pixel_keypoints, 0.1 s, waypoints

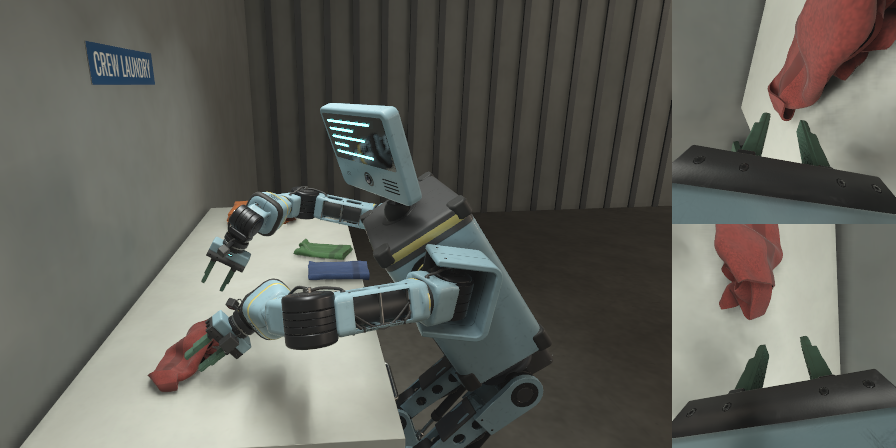R -348 167 1298, -49 84 22, -87 -46 -20, 45. L -333 325 1087, -78 62 -3, 56 72 42, 38. Base. Camera 1489, -2 -96 -29

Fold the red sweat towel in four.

R397534501 L399654500368710498353692501 B500500500
